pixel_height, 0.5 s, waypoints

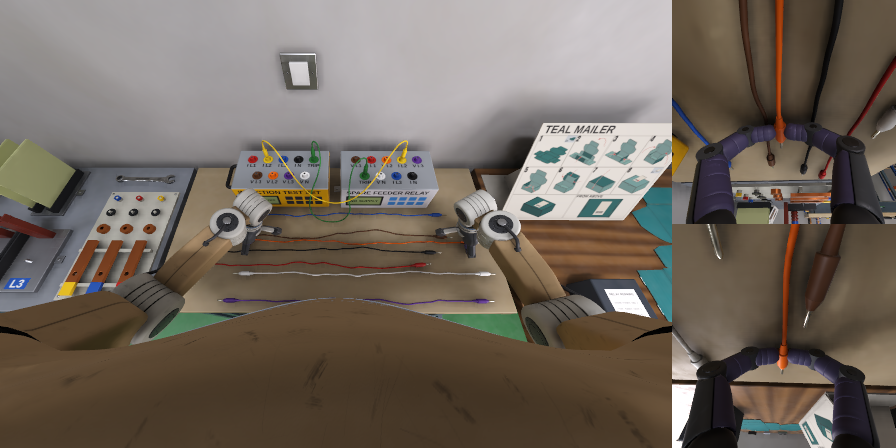R 417 671 271, 39 92 -1, 1 0 100, 7, tips 0 -13 129, 0 11 130. L -287 669 277, -39 92 1, 0 1 -100, 7, tips 0 8 129, 0 -16 129. Base. Head 0 63. Camera 670, 0 89 45, 100 0 0

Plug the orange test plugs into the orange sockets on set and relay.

R465240009504503502493t500509495i500487492 L246239011503497498493t500482486i500529479 B500500500 E499499
